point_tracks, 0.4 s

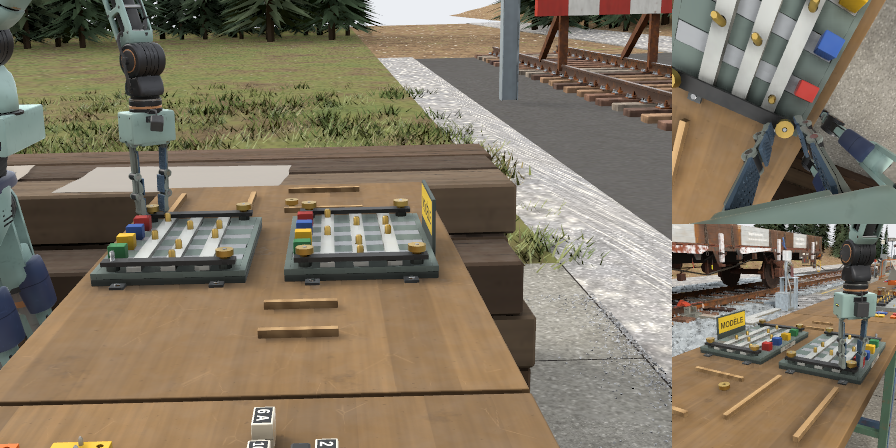R -368 -44 1817, 2 97 23, -76 16 -63, 37. Base. Camera 439, -2 -97 -24
0: (147.1, 141.5, 1.790)
1: (163.5, 199.1, 1.835)
2: (138.3, 203.3, 1.800)
base: (0.000, 0.000, 0.000)

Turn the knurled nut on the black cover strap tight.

0: (146.8, 142.0, 1.790)
1: (151.5, 198.8, 1.845)
2: (149.1, 204.6, 1.790)
